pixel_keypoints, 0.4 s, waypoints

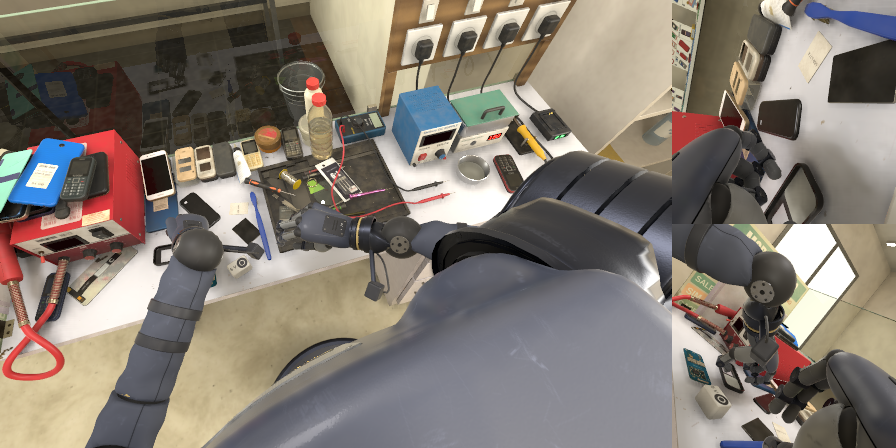R -90 36 630, -63 23 74, -75 -44 -50, 18, tips 15 30 124, 24 63 125, 7 63 125, -10 40 66, -22 39 59. L -321 54 697, -49 51 71, 20 86 -47, 24, tips 16 -20 107, 17 -73 108, 6 -44 68, -10 -41 60, -21 -40 55. Base. Head -35 62. Camera 661, 0 -46 -89

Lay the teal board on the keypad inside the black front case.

R491505500463532502445519497t500500500i500500500m500500500r500500500l500500500 L361519445349578442347545446t501500499i500500500m500500505r500501505l500500503 B500500500
